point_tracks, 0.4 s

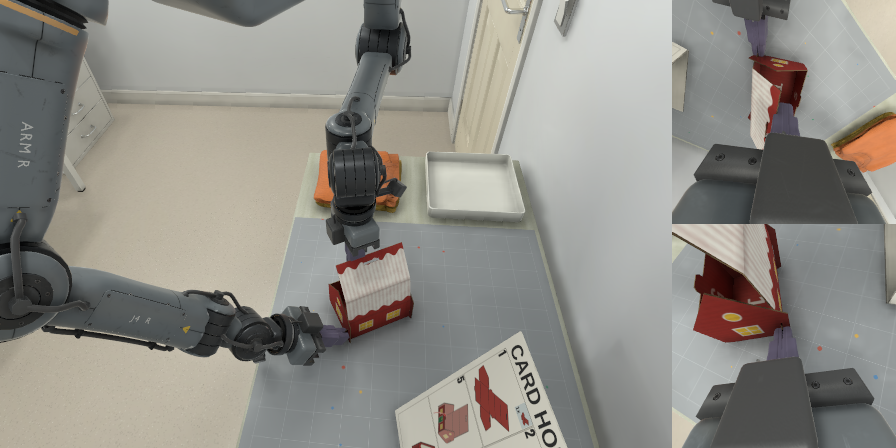R 6 219 825, 74 20 64, 38 67 -64, 0. L 35 66 782, 4 68 73, -38 -66 64, 0. Base. Camera 781, -4 -68 -73
0: (288.4, 333.7, 0.747)
1: (336.3, 331.2, 0.831)
2: (340.4, 339.9, 0.818)
10: (353.4, 213.0, 0.694)
11: (352.0, 254.8, 0.788)
12: (356.4, 262.6, 0.775)
base: (0.000, 0.000, 0.000)

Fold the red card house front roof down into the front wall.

0: (288.5, 333.7, 0.748)
1: (336.3, 331.3, 0.832)
2: (340.3, 339.9, 0.819)
10: (341.7, 213.6, 0.761)
11: (342.0, 252.2, 0.855)
12: (345.9, 259.3, 0.842)
